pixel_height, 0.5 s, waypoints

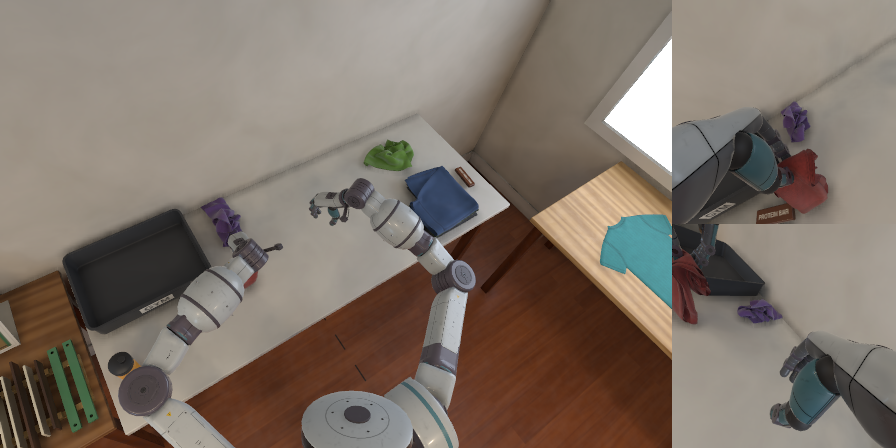R 70 1378 920, 0 100 0, -85 0 52, 50, tips 21 23 153, 29 94 155, 6 93 154. L -216 1354 719, -2 100 2, 57 3 -82, 7, tips 21 -41 154, 30 -68 154, 5 -67 155. Base. Camera 1546, 7 84 54, 100 -8 0

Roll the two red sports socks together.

R323217169500500500501t500500500i500499500m500500500 L229273194502498501493t503469489i499517493m502509495 B500500500
